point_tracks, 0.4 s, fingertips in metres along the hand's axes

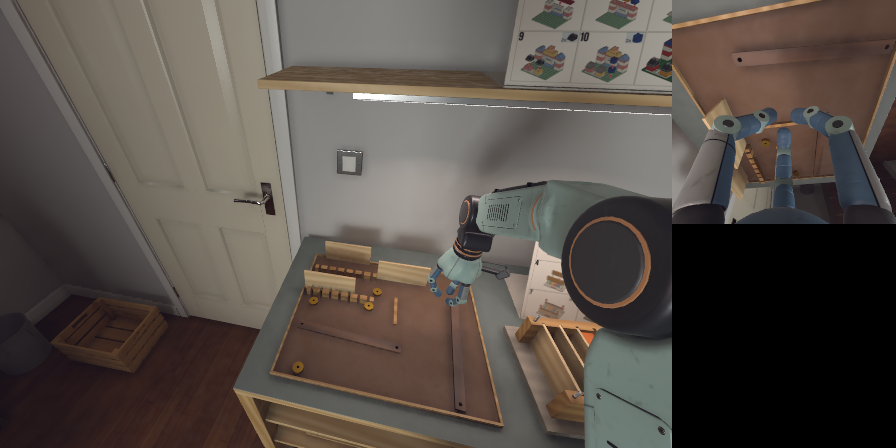R 284 180 693, -5 79 61, -77 36 -53, 19, tips 0 -18 147, 15 9 147, -15 9 147. Base. Camera 1574, 0 -80 -60
0: (460.8, 260.1, 0.620)
1: (449.4, 289.2, 0.704)
2: (441.0, 296.9, 0.683)
3 thumb: (0.000, -0.018, 0.147)
4 index: (0.015, 0.009, 0.147)
5 middle: (-0.015, 0.009, 0.147)
base: (0.000, 0.000, 0.000)

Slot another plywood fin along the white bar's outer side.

0: (417.9, 248.9, 0.650)
1: (409.2, 277.1, 0.737)
2: (402.6, 285.5, 0.712)
